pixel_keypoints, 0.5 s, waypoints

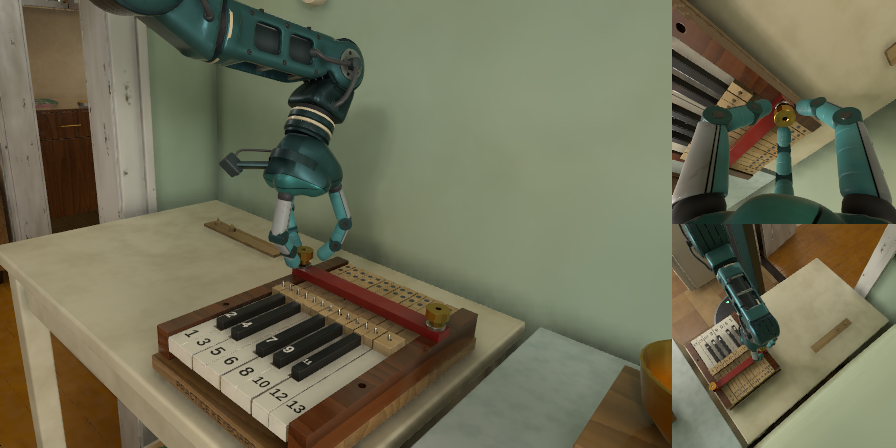R -43 35 694, -2 91 42, 50 -36 79, 35, tips 0 -26 152, 22 13 152, -22 13 152. Base. Camera 358, 6 -94 -33

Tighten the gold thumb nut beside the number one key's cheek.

R476412503478551501458522502t500500500i500500500m500500500 B500500500
